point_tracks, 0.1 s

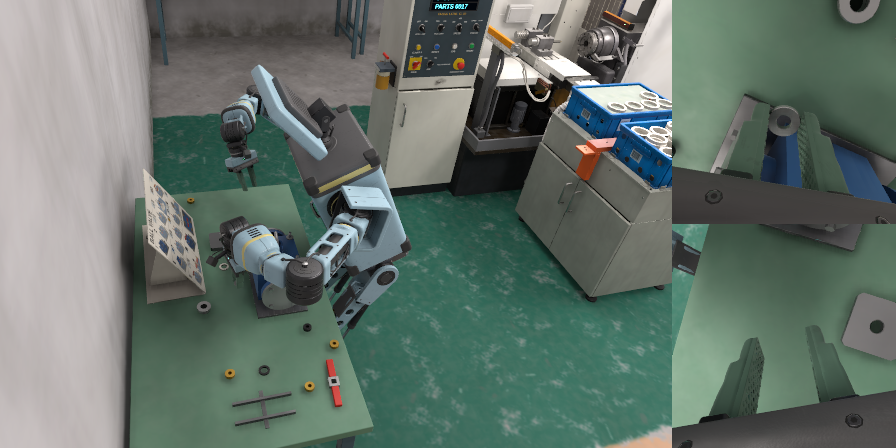R -321 -143 1951, 23 90 37, -69 42 -58, 34. L -309 179 1651, -8 77 63, -49 -58 65, 24. Base. Camera 1357, 8 -77 -63
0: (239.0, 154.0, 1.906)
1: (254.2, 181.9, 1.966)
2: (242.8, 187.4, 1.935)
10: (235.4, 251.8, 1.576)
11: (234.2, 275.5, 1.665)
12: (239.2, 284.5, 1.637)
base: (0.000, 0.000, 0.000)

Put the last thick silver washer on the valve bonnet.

0: (239.0, 153.9, 1.906)
1: (254.2, 181.9, 1.966)
2: (242.8, 187.3, 1.935)
10: (239.6, 236.6, 1.603)
11: (240.1, 262.8, 1.686)
12: (241.7, 267.3, 1.671)
